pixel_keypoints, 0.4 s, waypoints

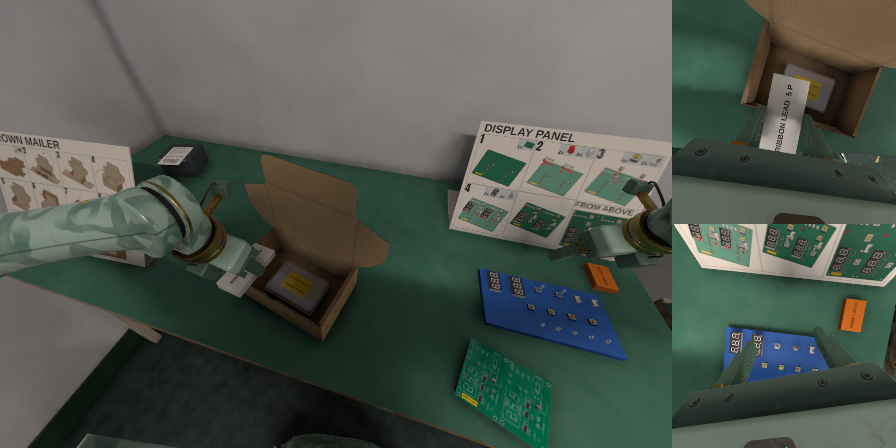R 502 63 510, 4 36 93, 100 -7 -2, 80. L -170 77 465, 15 41 90, 91 30 -29, 48. Base. Camera 1349, 0 -68 -73

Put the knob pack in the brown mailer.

R858523566766534572819548540 L441525556481559546455539548 B500500500
